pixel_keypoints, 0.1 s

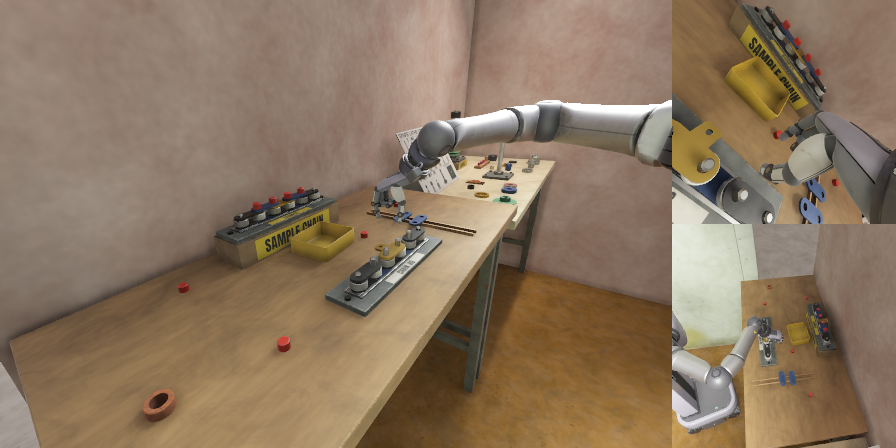R 122 -18 707, 6 92 38, -77 -20 61, 26, tips 13 13 104, 13 66 106, 5 37 62, -8 34 55. Base. Camera 340, -6 -93 -38

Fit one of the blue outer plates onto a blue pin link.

R558403581567477575548471578t500499500i500500500m500500500r500500500 B500500500
